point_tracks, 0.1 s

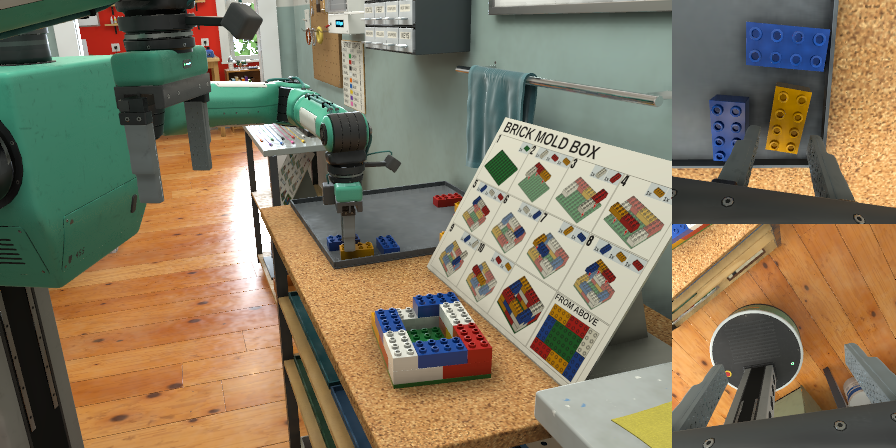R -160 -51 603, 5 94 33, -18 34 -92, 110. L 24 30 1147, 4 94 34, 8 33 -94, 44. Base. Camera 451, -5 -94 -33
0: (160.3, 49.0, 0.562)
1: (202.0, 157.1, 0.663)
2: (147.3, 190.5, 0.542)
10: (345.4, 178.6, 1.107)
11: (348.9, 244.9, 1.117)
12: (345.7, 232.9, 1.177)
base: (0.000, 0.000, 0.000)

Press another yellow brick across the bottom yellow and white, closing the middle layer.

0: (160.2, 49.0, 0.562)
1: (201.9, 157.1, 0.663)
2: (147.1, 190.6, 0.542)
10: (345.3, 184.3, 1.111)
11: (348.9, 250.4, 1.121)
12: (345.7, 238.2, 1.181)
